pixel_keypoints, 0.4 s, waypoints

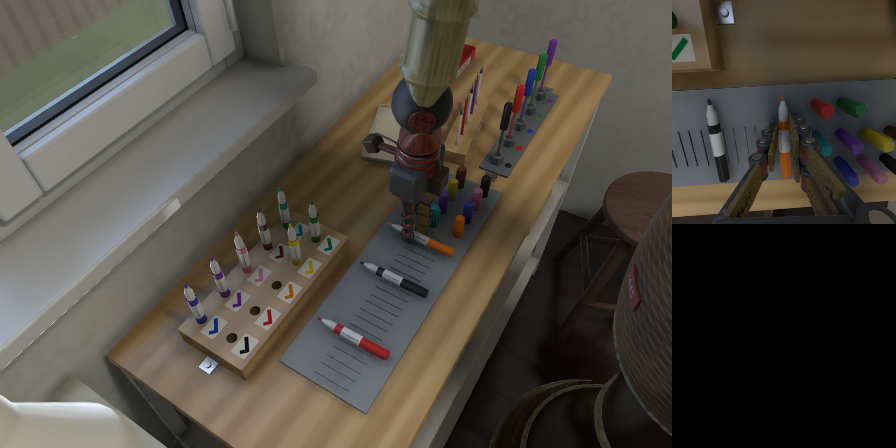R 133 9 940, 6 62 78, 55 -67 49, 14. Camera 755, -6 -65 -76

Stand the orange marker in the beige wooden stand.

R581431485570504494576492487
